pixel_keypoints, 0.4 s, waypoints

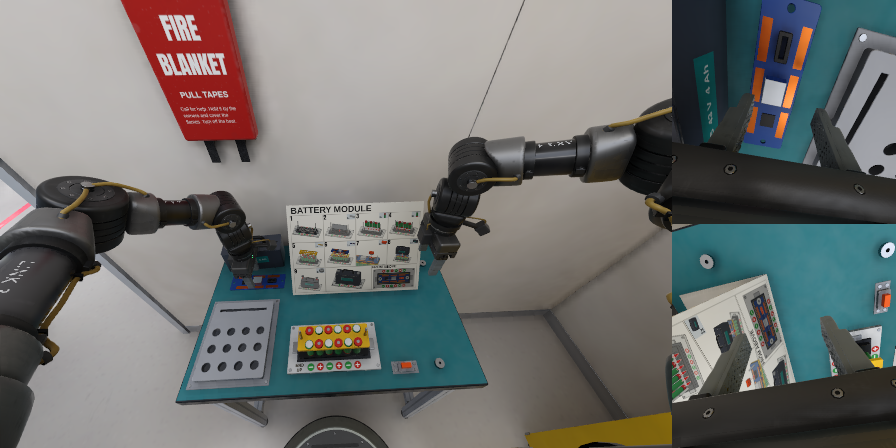R 246 93 635, 0 71 70, 5 70 -71, 70. L -271 171 777, 0 71 71, 5 71 -71, 58. Base. Head -2 45. Camera 708, 0 -71 -70

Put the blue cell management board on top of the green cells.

R604503501585531500596571500 L411554540 B500500500
